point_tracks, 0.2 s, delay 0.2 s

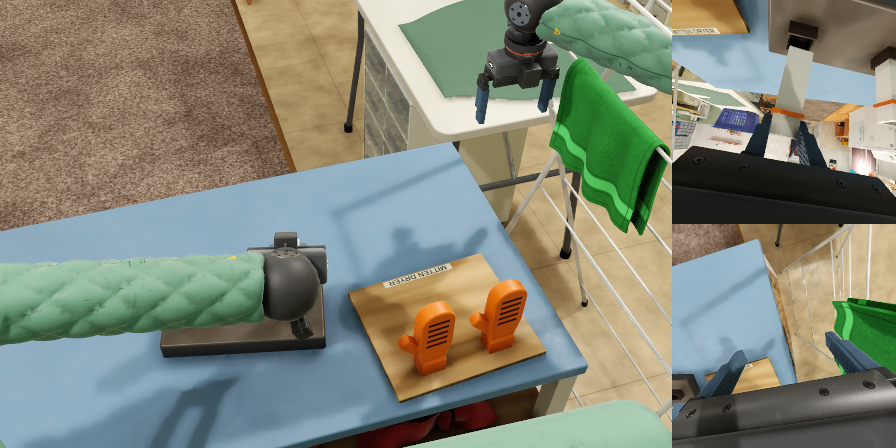R 316 -205 1287, 2 70 72, 97 -19 16, 110. L -73 42 1098, -5 -17 98, -100 3 -4, 34. Camera 1010, -2 -69 -72
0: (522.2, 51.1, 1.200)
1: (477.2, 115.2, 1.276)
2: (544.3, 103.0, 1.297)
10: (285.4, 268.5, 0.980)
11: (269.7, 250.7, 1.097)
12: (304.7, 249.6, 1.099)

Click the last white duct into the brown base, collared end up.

0: (522.4, 51.2, 1.201)
1: (477.3, 115.3, 1.276)
2: (544.4, 103.1, 1.297)
10: (280.6, 276.8, 0.988)
11: (270.1, 255.0, 1.104)
12: (296.8, 253.5, 1.105)
